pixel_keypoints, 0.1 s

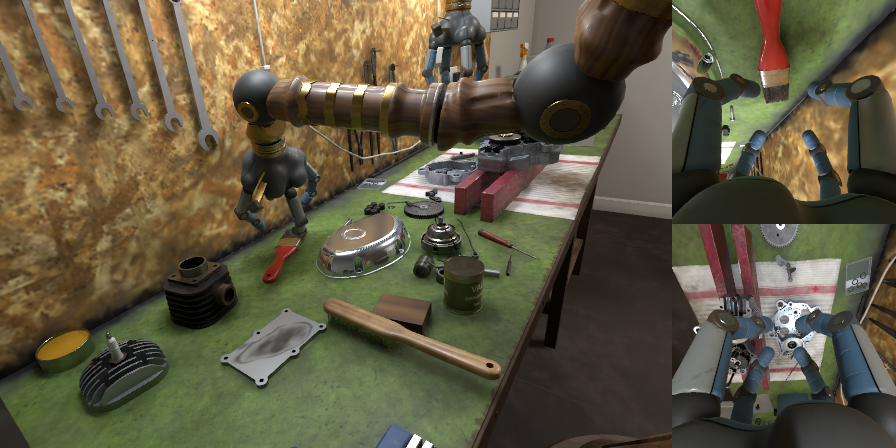R 304 -342 976, 8 91 41, -10 -40 91, 49, tips 0 -34 179, 35 0 179, 0 35 179, -35 0 179. L -115 -29 818, 1 59 80, -82 46 -33, 93, tips 0 56 179, 56 0 179, 0 -56 179, -56 0 179. Camera 387, -10 -91 -41

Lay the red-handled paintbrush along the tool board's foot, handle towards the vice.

R618224500620303504611300497t500500500i500500500m500500500r500500500 L435427502424502509470461501t500501500i500500500m500500500r500500500
